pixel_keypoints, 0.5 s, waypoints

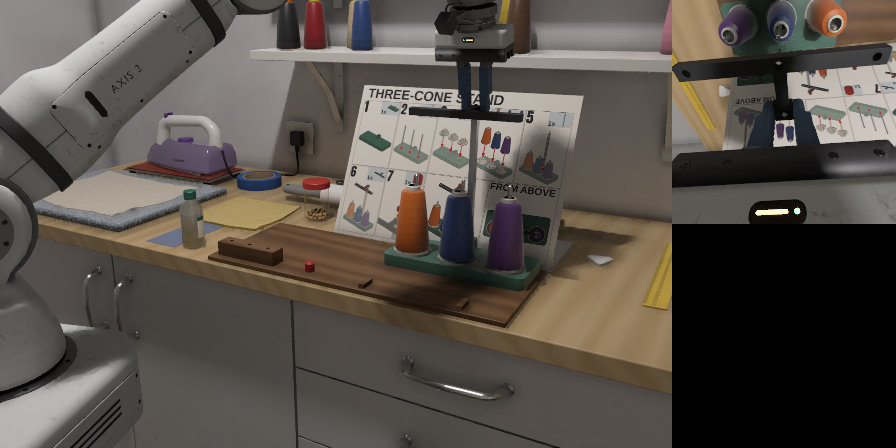R 222 -190 1054, 11 89 44, -85 -14 51, 19. Camera 421, -1 -95 -31

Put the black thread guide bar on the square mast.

R636214503643329507631328498
